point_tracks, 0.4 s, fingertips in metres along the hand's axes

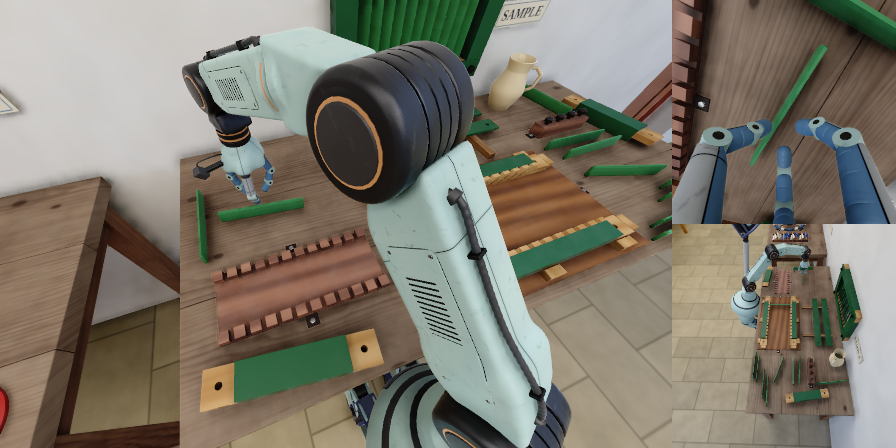R -197 -79 610, 0 60 80, -23 -78 58, 32, tips 0 -24 146, 21 12 147, -20 12 147. Base. Head -20 54. Camera 520, 0 -58 -81
0: (239.8, 150.1, 0.514)
1: (255.3, 198.3, 0.595)
2: (254.4, 183.5, 0.625)
3 thumb: (0.000, -0.024, 0.146)
4 index: (0.021, 0.012, 0.147)
5 middle: (-0.020, 0.012, 0.147)
base: (0.000, 0.000, 0.000)
head: (-0.350, 0.950)

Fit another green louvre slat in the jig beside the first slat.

0: (243.4, 159.8, 0.532)
1: (258.1, 205.0, 0.615)
2: (257.0, 190.2, 0.644)
